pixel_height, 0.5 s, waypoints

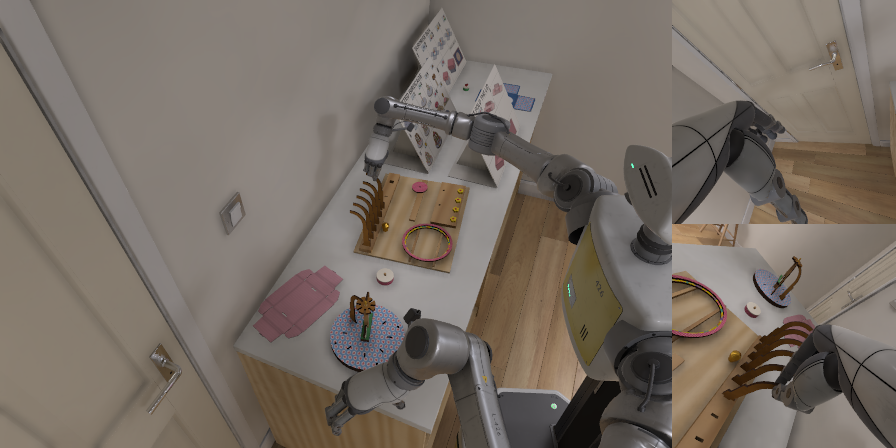R 53 1129 1285, -16 99 6, -33 0 -94, 0, tips 17 43 134, 18 57 135, 7 47 71, -11 44 63. L -7 895 379, 0 100 0, 98 0 22, 104, tips 9 10 133, 25 -112 135, 6 -113 135, -11 -113 131. Base. Camera 1310, -5 73 69, 100 7 0

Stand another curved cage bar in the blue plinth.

R374172196t502525489i505474487m500502496r500502497 L366407414500500500500 B500500500
